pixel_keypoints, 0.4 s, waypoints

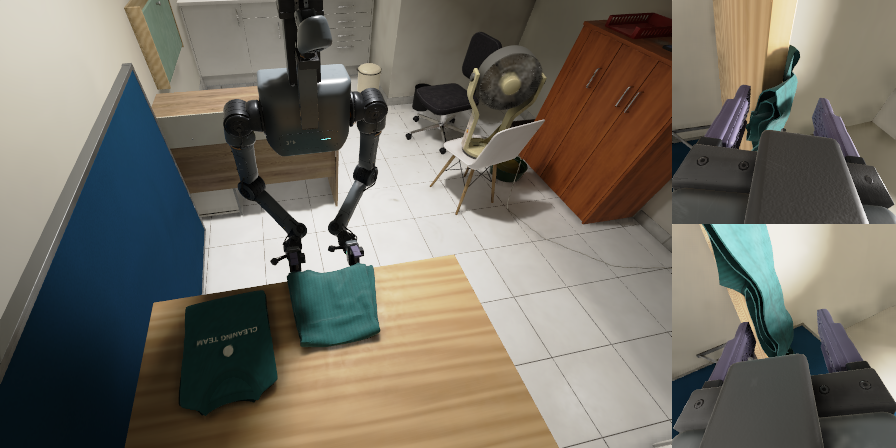R -157 184 1256, 18 39 -91, -7 -91 -40, 70. L 88 160 1294, 18 38 -91, -8 -91 -40, 70. Base. Camera 1838, 1 -67 -75

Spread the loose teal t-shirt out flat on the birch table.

R457546500459577496458556504 L514535499520545503521566495 B500500500
